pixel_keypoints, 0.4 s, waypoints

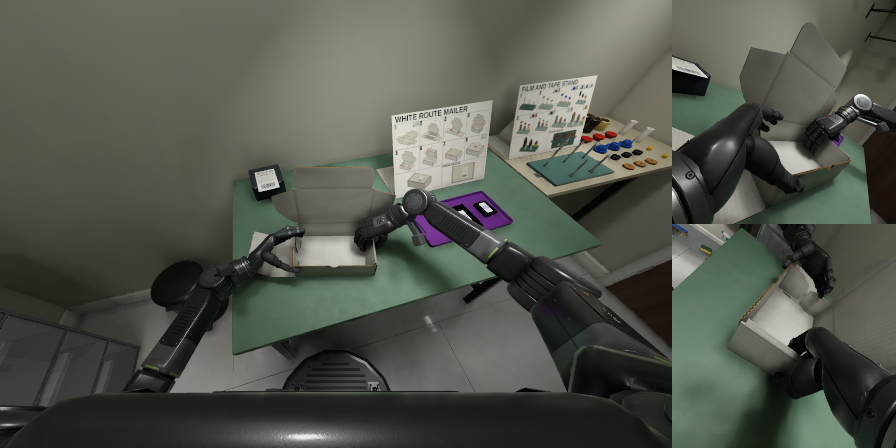R 108 76 726, -4 62 78, -100 -1 -4, 16, tips 16 34 123, 20 64 125, 4 65 125, -13 65 121, -28 63 110. L -107 76 648, 96 14 23, -5 93 -36, 96, tips 14 10 122, 21 -107 124, 4 -107 125, -17 -102 123, -29 -106 101. Base. Head 0 52. Camera 644, 0 -62 -79

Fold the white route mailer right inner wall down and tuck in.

R539501506535534505529534506t503526490i500479492m500488495r500497500l500498500 L416521461458560457463501464t501503501i500500500m499500500r503497499l501501500 B500500500 E501500
